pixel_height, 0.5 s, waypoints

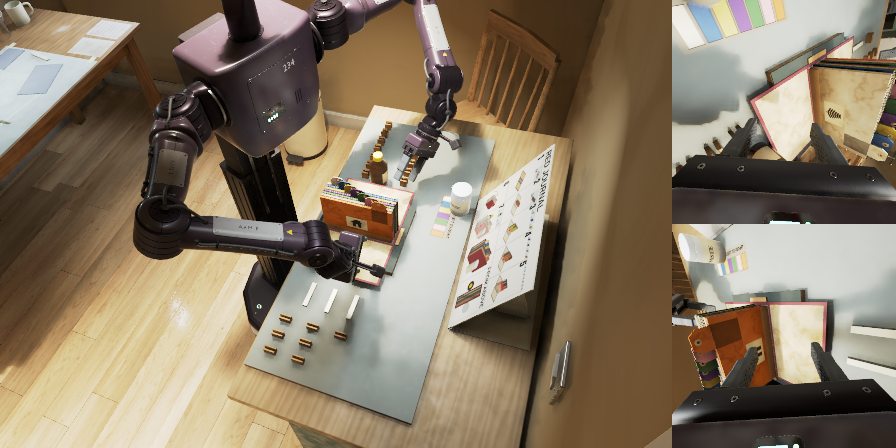R -55 1055 719, 22 79 58, -28 62 -73, 70. L 83 1091 1000, -49 74 -46, -54 -67 -51, 70. Base. Camera 1185, -8 79 61, 99 10 0

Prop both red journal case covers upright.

R356265095506501497500 L405175095500500500500 B500500500
